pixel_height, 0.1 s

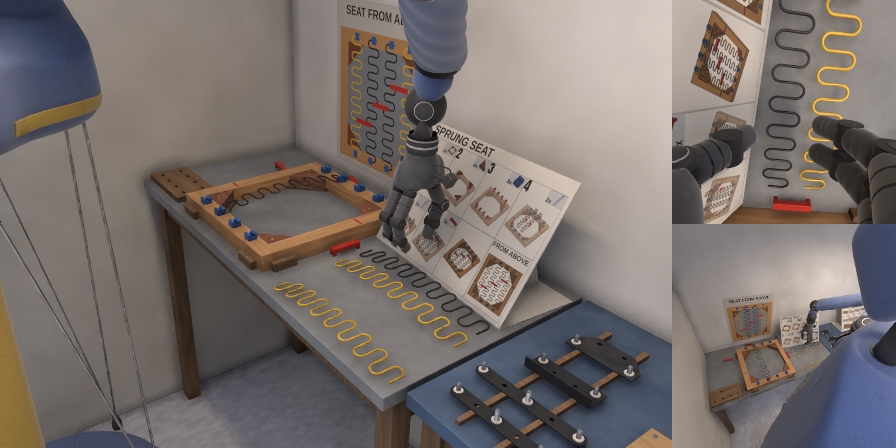R 159 582 1118, -2 100 0, -80 -1 -60, 52, tips 0 -38 177, 15 37 178, -15 37 178. Base. Camera 696, 0 45 89, 100 0 0

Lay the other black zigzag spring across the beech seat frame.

R418250082500506499501t500501500i500500500m500500500 B500500500
